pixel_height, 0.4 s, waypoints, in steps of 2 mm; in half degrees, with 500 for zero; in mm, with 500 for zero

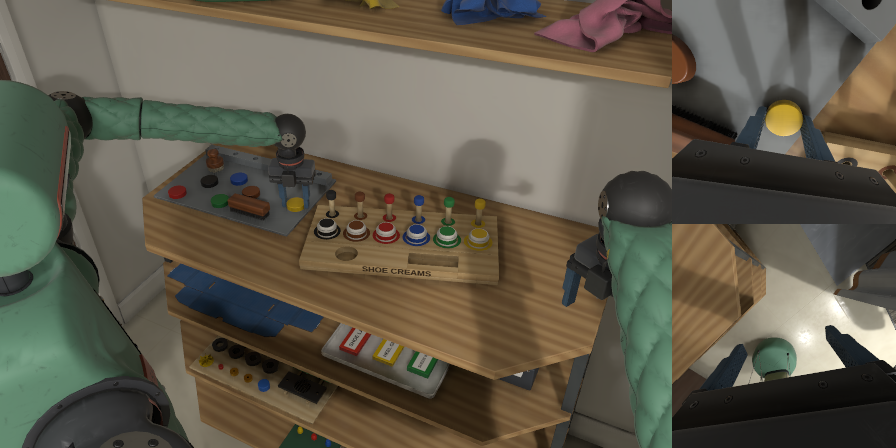R 355 693 647, 0 100 0, 55 0 -84, 110. L -155 951 1344, 0 100 0, 98 0 -17, 48. Camera 1773, -3 61 79, 100 5 0

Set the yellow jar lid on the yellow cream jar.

R602320540 L321174463500500500494
